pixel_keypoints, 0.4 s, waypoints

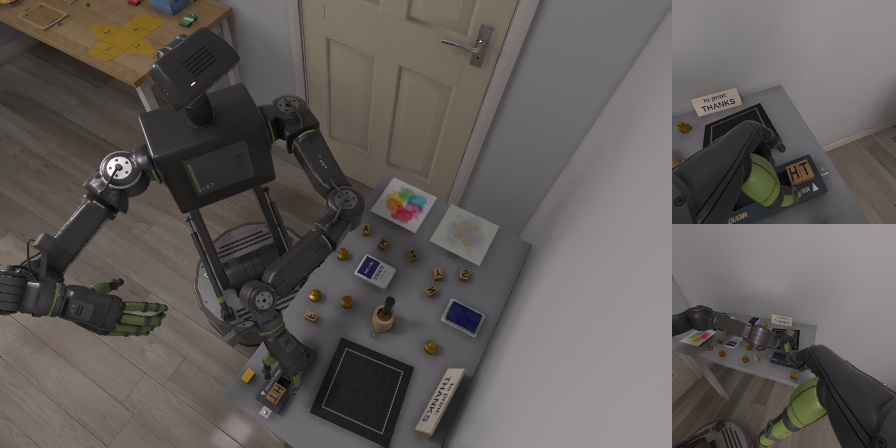R -392 145 883, 32 0 95, 85 44 -29, 96, tips 15 -12 123, 21 106 124, 4 106 125, -13 107 122, -28 104 102. L -128 365 1014, -22 80 55, -85 -43 30, 34, tips 15 -12 124, 15 -80 126, 7 -43 72, -10 -41 63, -21 -40 57. Base. Camera 1113, 0 -54 -84

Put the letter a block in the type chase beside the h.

R253623500283586500325628500t500500500 L470646497455699490474710496t500498500i500500500m500499502r500500503l500500502
